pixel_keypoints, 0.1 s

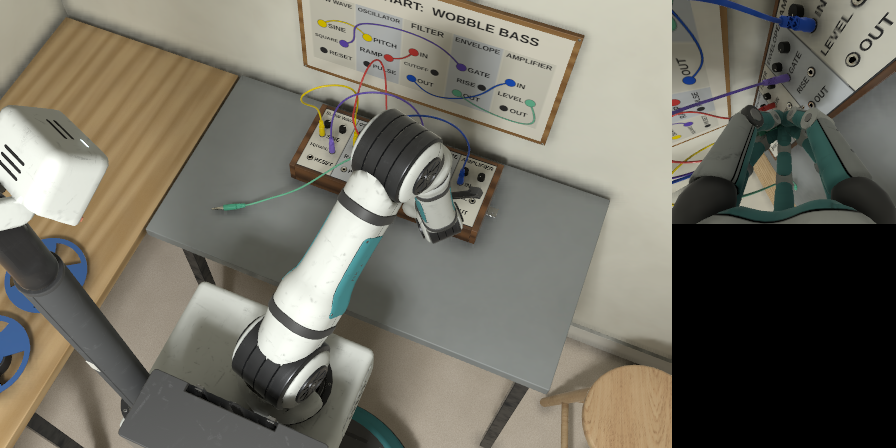R 172 -89 1655, -6 -33 94, -74 64 18, 3, tips 0 -12 146, 7 -4 145, 5 6 144, -5 7 144, -16 4 147. Base. Camera 2347, -3 -48 -88

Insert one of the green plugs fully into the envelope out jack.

R589461500585429500575442500t501518488i480508484m487484486r512483485l529495483 B500500500
